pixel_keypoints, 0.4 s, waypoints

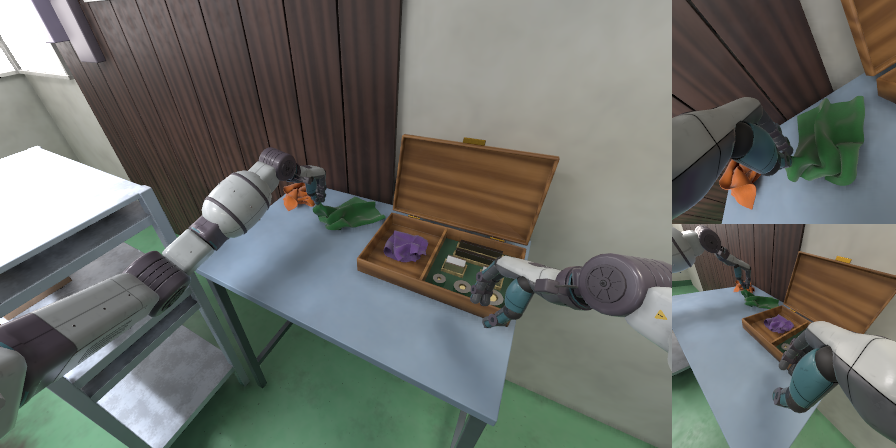R 300 169 630, -31 74 60, 3 -62 79, 34, tips 21 31 153, 30 85 154, 6 85 154. L -61 -92 1128, 15 70 70, -50 66 -55, 0, tips 21 -48 154, 30 -64 155, 6 -55 152. Base. Camera 1554, -8 -79 -61

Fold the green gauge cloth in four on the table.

R687565500653643496642606504t500500500i500500500m500500500 L474419496479463493484456499t506463484i498527487m501506497 B500500500
